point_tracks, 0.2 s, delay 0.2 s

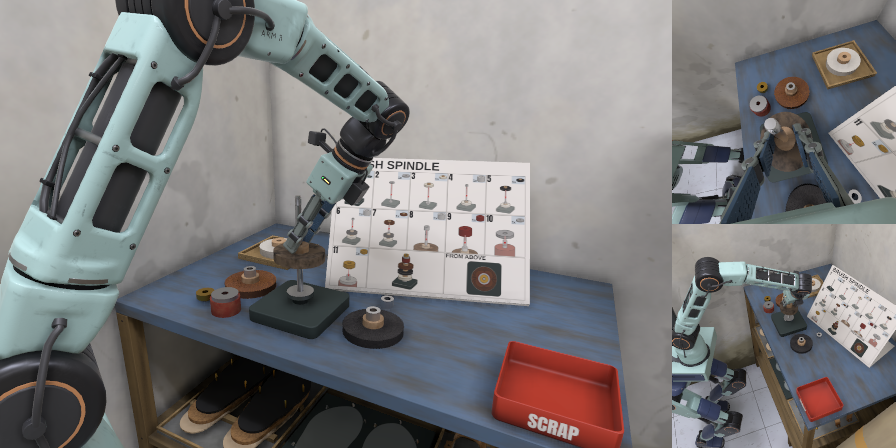R -65 25 831, -48 71 52, 48 -28 83, 33. Base. Camera 443, 0 -95 -31
0: (330.3, 188.0, 0.769)
1: (291.6, 241.2, 0.809)
2: (307.4, 232.4, 0.853)
base: (0.000, 0.000, 0.000)

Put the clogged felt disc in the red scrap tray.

0: (330.2, 179.5, 0.764)
1: (291.8, 233.2, 0.806)
2: (306.8, 225.1, 0.847)
